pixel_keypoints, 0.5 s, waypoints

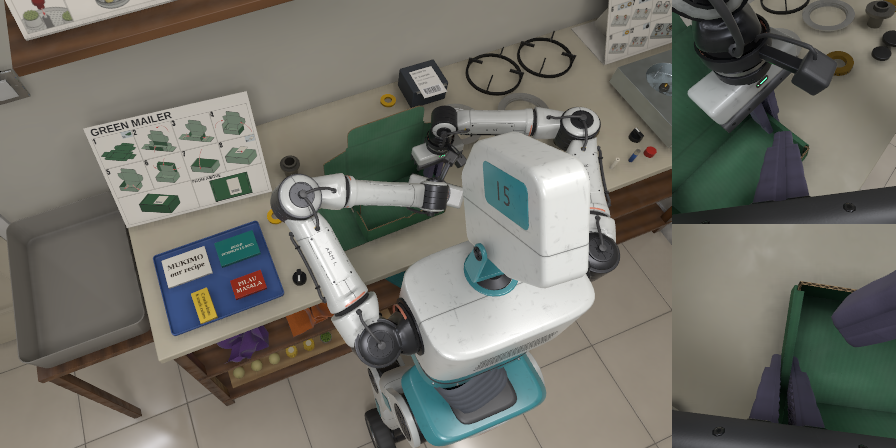R 268 -121 1480, 3 48 87, -92 35 -16, 9. L 266 -99 1349, 24 -15 96, 94 29 -19, 0. Base. Camera 1280, -2 -48 -87

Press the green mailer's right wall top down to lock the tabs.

R598397500596434499589437500 L605448539610442536602440536 B500500500
